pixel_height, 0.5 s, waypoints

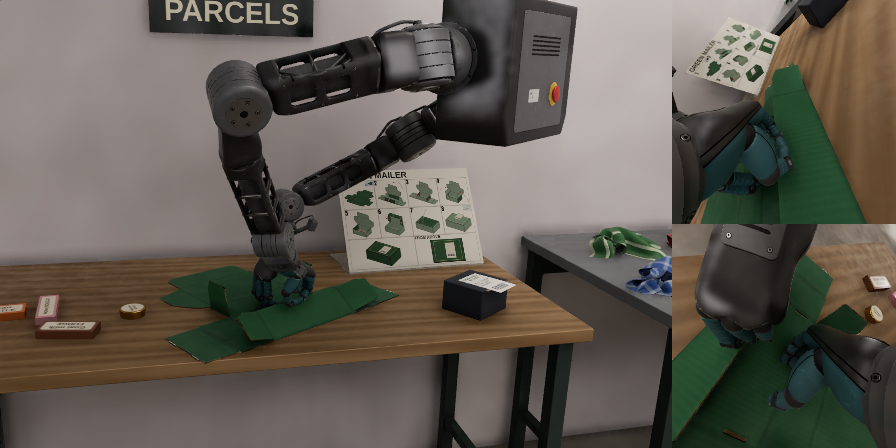R -112 569 1491, 29 91 28, -67 40 -62, 51, tips 15 13 124, 21 78 124, 4 80 125, -12 81 121. L -80 560 1410, -17 97 18, -58 5 -82, 0, tips 19 -40 105, 20 -50 106, 7 -45 62, -10 -43 56. Base. Camera 597, 1 25 97, 100 -3 0

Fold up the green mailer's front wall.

R287301012503500496526t500500500i505531497m497521503r500501500 L296304040500500501500t502480486i504517487r500501501 B500500500
